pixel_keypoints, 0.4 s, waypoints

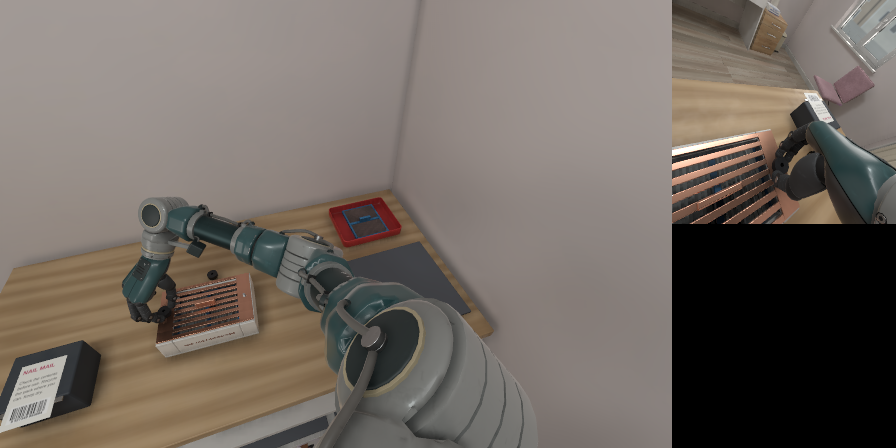R -378 188 683, 1 72 70, -52 60 -61, 18, tips 15 32 124, 24 64 125, 6 66 125, -10 40 61, -21 40 55. Base. Head -64 44. Camera 693, 0 -72 -69

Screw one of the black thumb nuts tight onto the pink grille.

R305578504334625488323627518t501512496i499492498m500493498r500501496l500500498 B500500500
